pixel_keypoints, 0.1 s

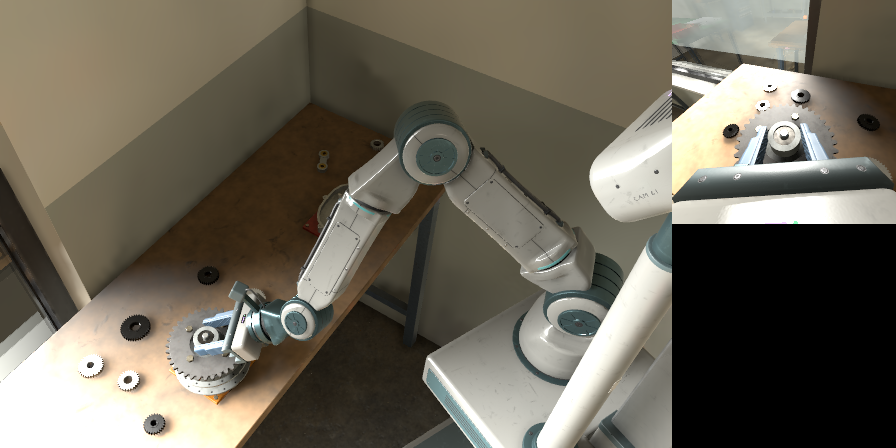R -232 202 1198, -83 25 50, 16 -76 63, 45. Camera 1150, 0 -65 -76

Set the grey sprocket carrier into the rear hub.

R423649499367684502375646496
